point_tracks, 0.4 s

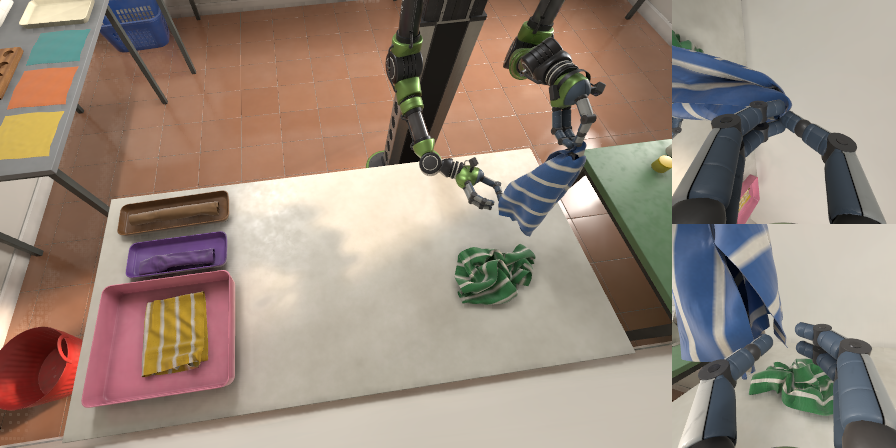R 485 -72 976, 45 72 -53, -89 42 -19, 24, tips 0 -21 146, 12 20 146, -12 21 146. L 548 -188 726, 14 99 1, 1 1 -100, 0, tips 0 5 142, 12 -7 145, -12 -4 143. Base. Camera 1057, -1 -44 -90
0: (466.8, 174.8, 1.040)
1: (498.8, 196.7, 0.980)
2: (487.3, 202.6, 0.972)
3: (0.000, -0.021, 0.146)
4: (0.012, 0.020, 0.146)
5: (-0.012, 0.021, 0.146)
10: (568.1, 88.3, 0.725)
11: (578.5, 139.5, 0.716)
12: (571.8, 141.6, 0.736)
13: (0.000, 0.005, 0.142)
14: (0.012, -0.007, 0.145)
15: (-0.012, -0.004, 0.143)
base: (0.000, 0.000, 0.000)

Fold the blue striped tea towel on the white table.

0: (470.6, 183.0, 1.034)
1: (505.4, 202.7, 0.970)
2: (494.4, 209.3, 0.960)
5: (-0.012, 0.020, 0.146)
10: (568.0, 88.2, 0.725)
11: (578.4, 139.4, 0.716)
12: (571.7, 141.5, 0.736)
13: (0.000, 0.001, 0.140)
14: (0.012, -0.002, 0.143)
15: (-0.012, -0.003, 0.142)
